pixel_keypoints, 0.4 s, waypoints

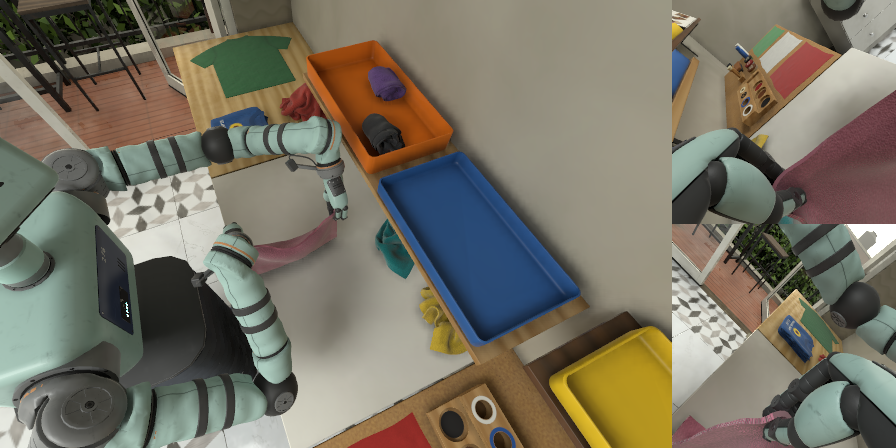R -226 56 740, -1 43 90, -32 -86 41, 0, tips 10 32 105, 19 42 106, 4 42 106. L -6 -26 790, -8 46 88, -51 -78 36, 0, tips 17 -37 103, 14 -48 105, 4 -41 102. Base. Camera 1696, 1 -51 -86

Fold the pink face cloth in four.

R402551513416582511413571511t505525489i497483492m500490495 L511489511504519509508528510t498484492i503514494m500501500 B500500500
